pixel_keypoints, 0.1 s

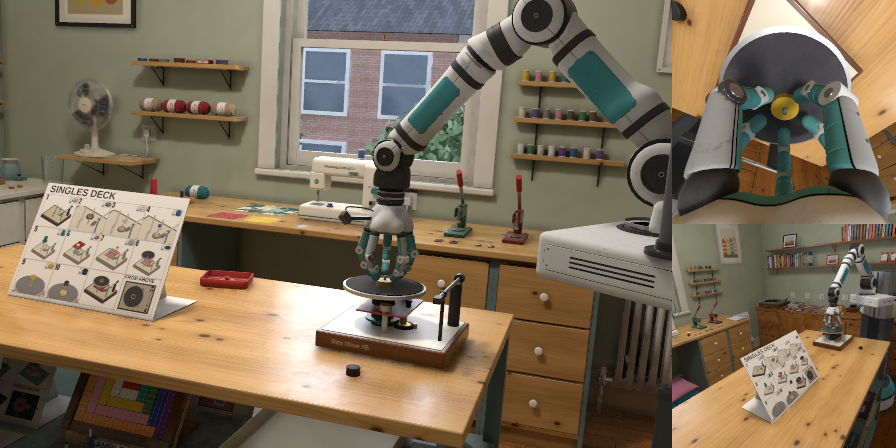R 107 104 1635, -6 98 17, 64 -10 76, 49, tips 0 -33 147, 30 -10 146, 19 26 146, -19 26 146, -30 -10 146. Base. Camera 538, 5 -98 -17

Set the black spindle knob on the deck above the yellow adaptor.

R552488500538573498558566501t500499500i501500500m501501500r499501500l498500500 B500500500
